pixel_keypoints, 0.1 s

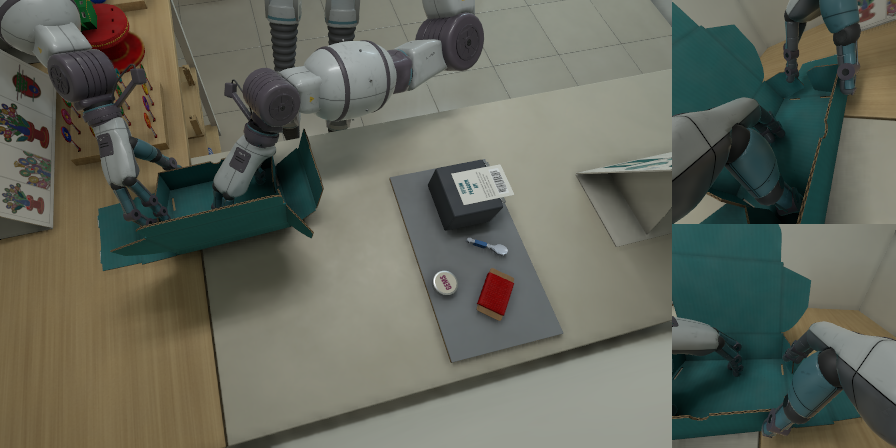R -350 -66 831, 42 46 78, -7 88 -47, 104, tips 22 -2 154, 29 117 157, 6 126 154. L -203 -56 880, -5 41 91, 51 -77 38, 98, tips 21 2 153, 30 -116 155, 5 -117 154. Base. Camera 1633, 4 -40 -92

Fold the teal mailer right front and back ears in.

R284406504339419502325492510t500505501i500502500m500498501 L399421515423436511394492514t501496501i500500500m500501501 B500500500
